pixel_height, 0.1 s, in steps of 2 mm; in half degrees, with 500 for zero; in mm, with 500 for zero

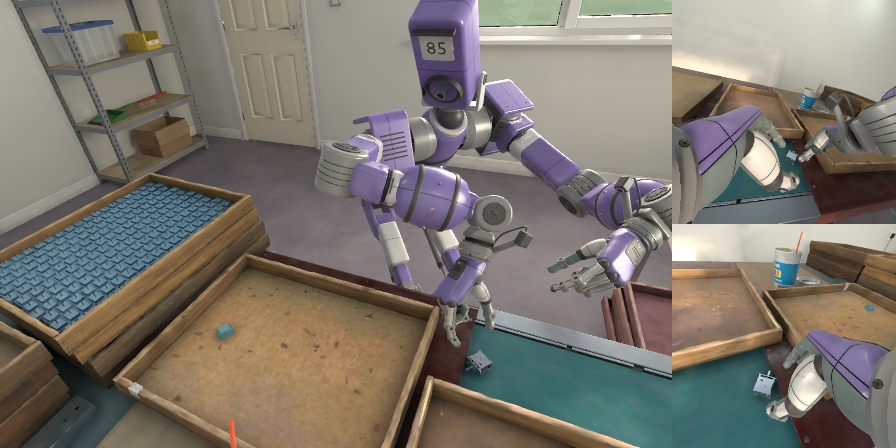R 208 585 474, 25 90 -35, -92 10 -38, 39, tips 15 9 125, 15 84 126, 6 44 74, -10 41 66. L 361 496 513, -75 62 21, 37 13 92, 29, tips 15 -16 124, 15 -77 126, 6 -44 74, -10 -40 66. Camera 1407, -4 56 83, 100 8 0

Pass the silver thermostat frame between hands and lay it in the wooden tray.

R471331411500500500499t500500500i500500500m500500500r500500500 L557276455500500500501t500500500i500500500m500500500r500500501
